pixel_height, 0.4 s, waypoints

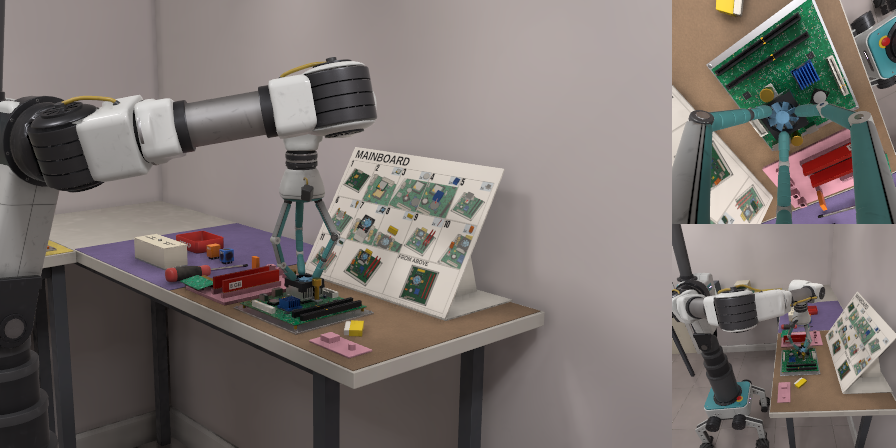R -62 444 1615, 1 100 1, -93 0 36, 36, tips 0 -25 198, 21 11 198, -20 12 198. Base. Camera 510, 0 21 98, 100 0 0

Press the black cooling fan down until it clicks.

R303274062500500501468t500510497i487493497m513492496 B500500500
